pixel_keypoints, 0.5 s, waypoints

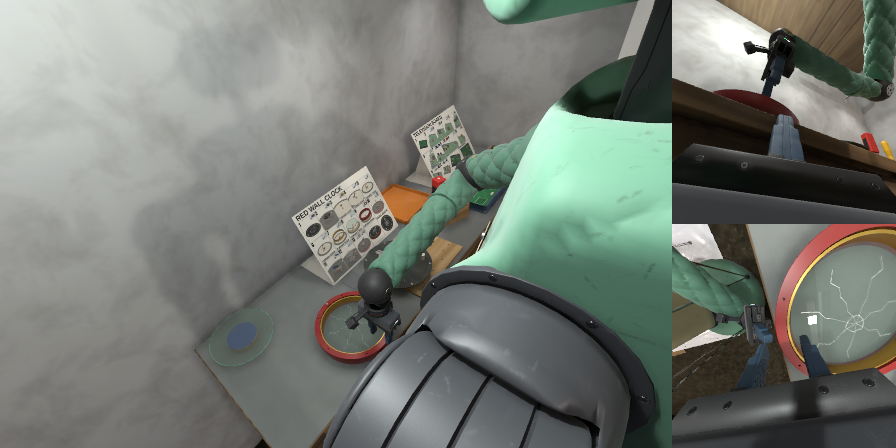R 130 318 904, 16 79 60, -72 -32 62, 44. L 196 407 953, -39 -90 -18, 84 -43 34, 0. Base. Camera 888, -16 -78 -60

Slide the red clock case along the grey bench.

R542637528553682526536664525 L576745500 B500500500
